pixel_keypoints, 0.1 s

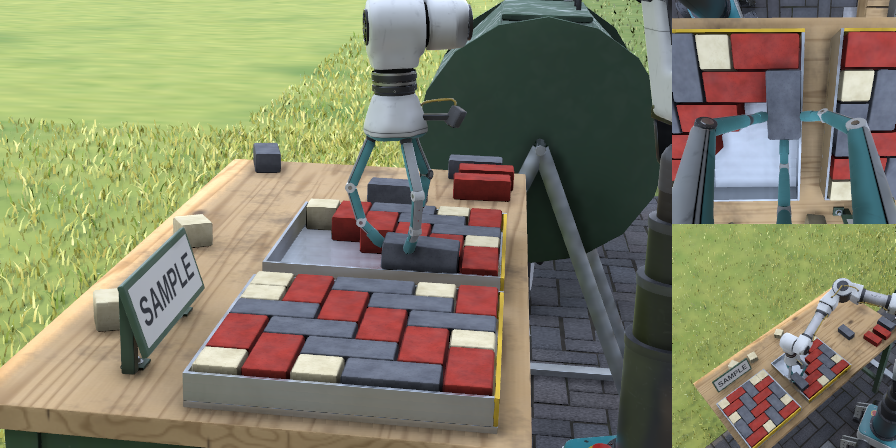R 86 21 1537, 4 96 26, -63 23 -74, 47, tips 0 -33 198, 29 16 199, -20 12 198. Base. Camera 518, 2 -96 -28

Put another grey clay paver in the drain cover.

R560413503573533499550548507t501525494i473471487m510493497 B500500500
